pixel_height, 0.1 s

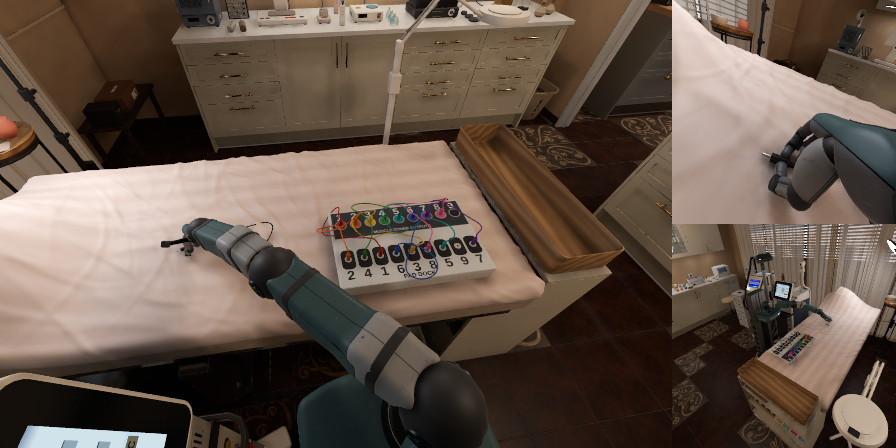R -499 801 584, -39 91 -15, -34 0 94, 2, tips 18 34 106, 18 57 108, 7 45 64. Base. Head -12 49. Camera 798, 0 75 66, 100 0 0

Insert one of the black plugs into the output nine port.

R187249000503492493498t500506497i502492495m500500501 B500500500
